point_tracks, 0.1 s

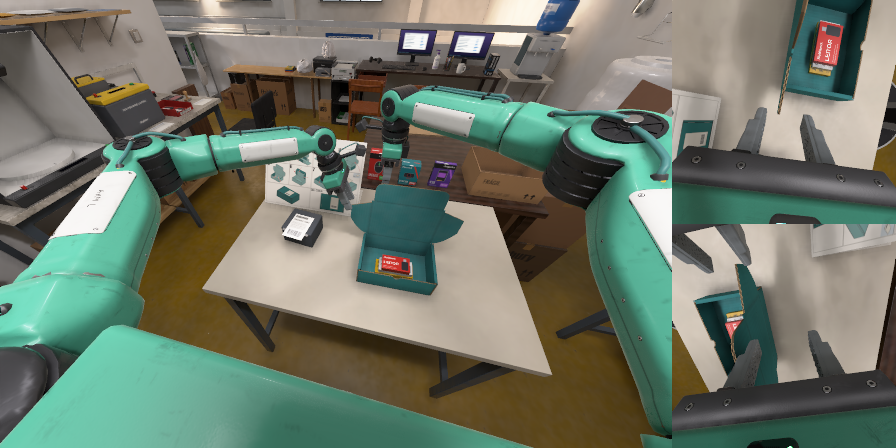R 152 -143 684, -1 69 73, 20 -71 67, 56. L 41 -72 706, 41 69 60, -20 71 -68, 40. Base. Camera 679, 0 -69 -73
0: (392.4, 138.5, 0.597)
1: (384.1, 183.6, 0.658)
2: (385.3, 169.4, 0.709)
10: (332.4, 168.2, 0.634)
11: (346.6, 206.3, 0.686)
12: (349.6, 194.1, 0.727)
base: (0.000, 0.000, 0.000)

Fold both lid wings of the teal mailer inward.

0: (392.7, 140.2, 0.590)
1: (384.3, 185.8, 0.651)
2: (385.7, 171.4, 0.702)
10: (336.9, 175.2, 0.651)
11: (350.4, 211.9, 0.702)
12: (353.3, 199.7, 0.743)
